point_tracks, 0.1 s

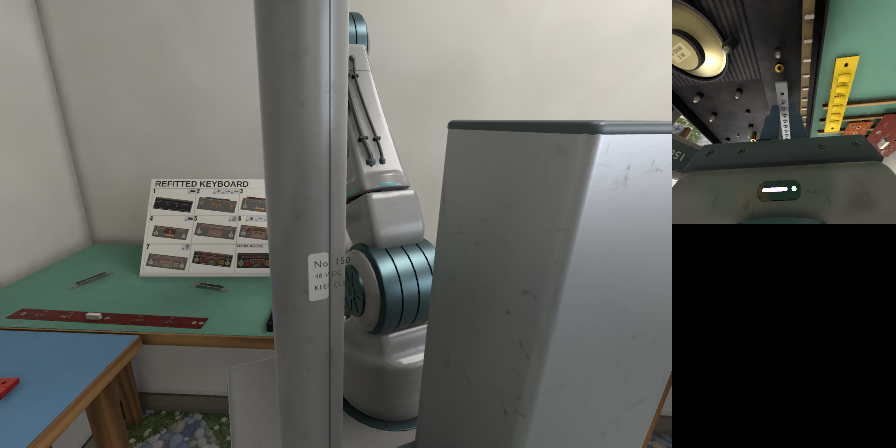R -4 142 855, 26 92 29, 5 -32 95, 13. Base. Camera 445, 1 -95 -30
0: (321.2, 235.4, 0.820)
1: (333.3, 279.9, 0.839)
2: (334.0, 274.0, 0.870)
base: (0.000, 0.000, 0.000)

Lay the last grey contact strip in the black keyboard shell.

0: (321.4, 237.9, 0.823)
1: (333.8, 281.1, 0.848)
2: (334.1, 277.5, 0.867)
